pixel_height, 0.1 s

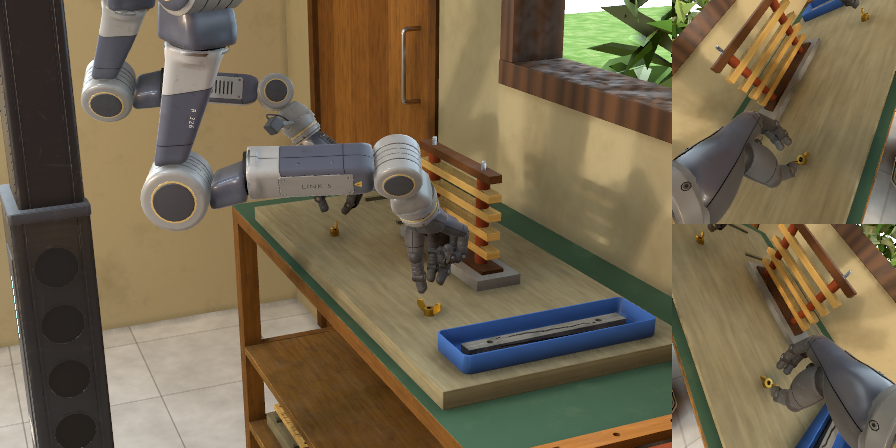R 127 587 1446, 1 100 0, 56 -1 83, 26, tips 15 26 124, 23 68 125, 7 67 126, -10 40 67, -21 39 59. L -14 587 1820, 0 100 0, -97 0 25, 26, tips 15 -26 125, 24 -67 125, 6 -67 125, -10 -40 66, -21 -39 59. Base. Camera 675, -1 32 95, 100 2 0

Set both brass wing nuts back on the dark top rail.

R428281085500501500500t500500500i500500500m500500500r500500500l500500501 L334206084500500500499t500500500i500500500m500500500r500500500l500500501 B500500500
